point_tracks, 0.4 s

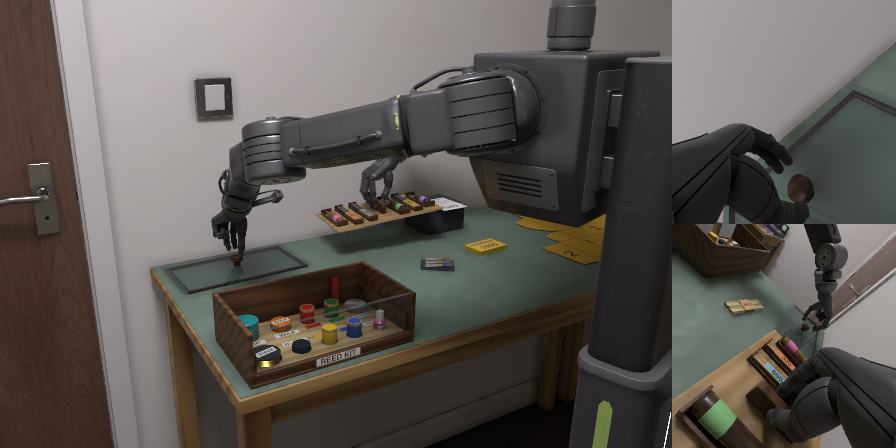R 104 -53 1442, 0 95 30, -87 15 -46, 6, tips 14 29 104, 17 48 106, 3 48 105, -10 47 101, -23 43 91. L -225 54 1312, 1 95 30, 53 25 -81, 38, tips 13 -14 104, 20 -65 105, 5 -65 105, -9 -34 55, -18 -33 50. Base. Camera 500, 0 -95 -31
0: (378.0, 153.3, 1.406)
1: (381.5, 200.8, 1.448)
2: (372.7, 202.1, 1.436)
3: (0.014, 0.029, 0.104)
4: (0.017, 0.048, 0.106)
5: (0.003, 0.048, 0.105)
6: (-0.010, 0.047, 0.101)
7: (-0.023, 0.043, 0.091)
10: (231.7, 195.5, 1.276)
11: (240.2, 250.9, 1.288)
12: (230.1, 243.5, 1.336)
13: (0.013, -0.014, 0.104)
14: (0.020, -0.065, 0.105)
15: (0.005, -0.065, 0.105)
16: (-0.009, -0.034, 0.055)
17: (-0.018, -0.033, 0.050)
base: (0.000, 0.000, 0.000)

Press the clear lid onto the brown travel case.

0: (378.1, 153.0, 1.405)
1: (380.6, 200.6, 1.446)
2: (373.8, 201.7, 1.437)
3: (0.012, 0.057, 0.090)
4: (0.016, 0.026, 0.095)
5: (0.004, 0.040, 0.102)
6: (-0.010, 0.045, 0.100)
7: (-0.023, 0.042, 0.091)
10: (232.3, 202.4, 1.280)
11: (240.5, 257.7, 1.293)
12: (230.4, 249.9, 1.340)
14: (0.020, -0.066, 0.105)
17: (-0.017, -0.033, 0.049)
